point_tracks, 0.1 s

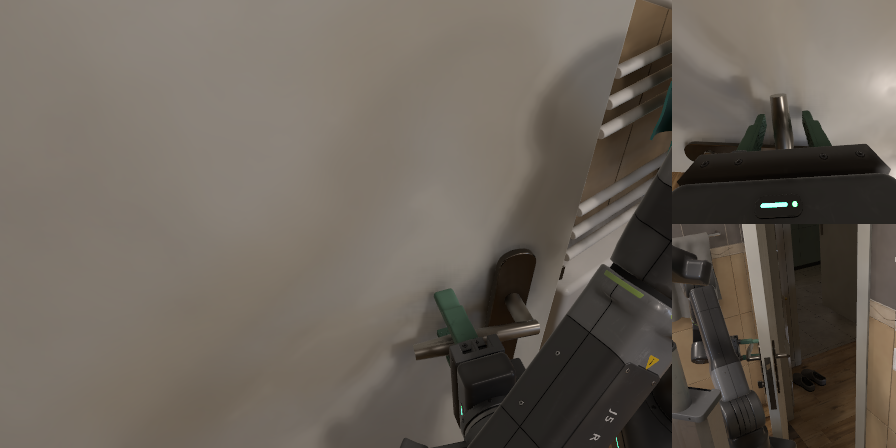R 118 101 723, -22 -62 75, -15 -74 -66, 50. Camera 1593, -1 -76 -64
0: (491.3, 414.3, 0.633)
1: (448.5, 340.1, 0.746)
2: (445.6, 297.1, 0.700)

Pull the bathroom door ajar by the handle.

0: (499.3, 427.5, 0.619)
1: (454.8, 361.7, 0.743)
2: (450.7, 297.2, 0.678)
